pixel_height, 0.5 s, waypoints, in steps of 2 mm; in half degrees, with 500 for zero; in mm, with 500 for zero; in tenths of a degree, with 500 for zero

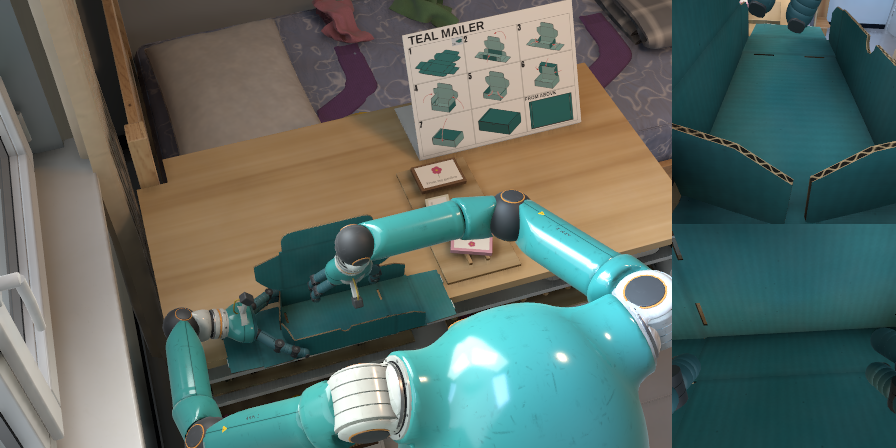R -33 1473 1077, -10 94 32, -96 -1 -27, 103, tips 0 -61 146, 12 60 147, -12 59 147. L -135 1541 1045, 92 30 26, 27 0 -96, 126, tips 0 84 140, 12 -66 148, -12 -65 147. Base. Camera 2374, -3 76 64, 100 3 0

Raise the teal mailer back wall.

R343285451500500500501t500501500i500500500m500500500 L294318417500499500492t500481508i500513503m500532502 B500500500
